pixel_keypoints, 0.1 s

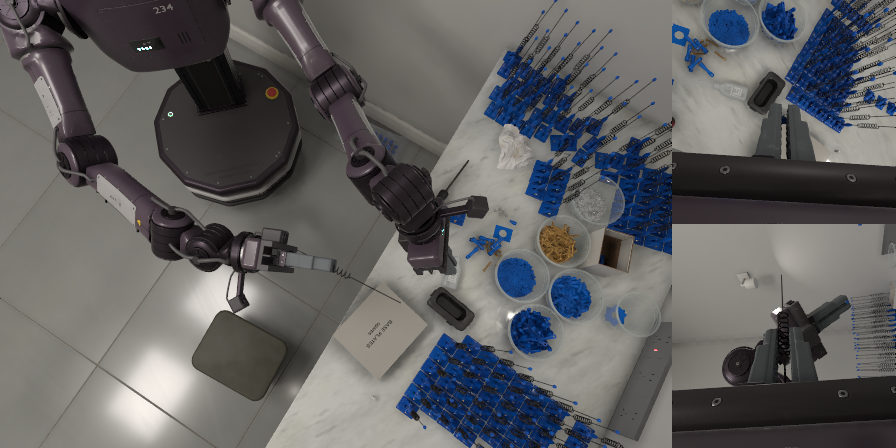R -15 65 722, 95 12 -28, 26 13 96, 10. L 191 70 773, 48 54 69, -18 84 -52, 4. Camera 1786, 1 -22 -97

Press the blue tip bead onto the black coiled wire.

R422544500488559507491560494 L574508449601584443603569441
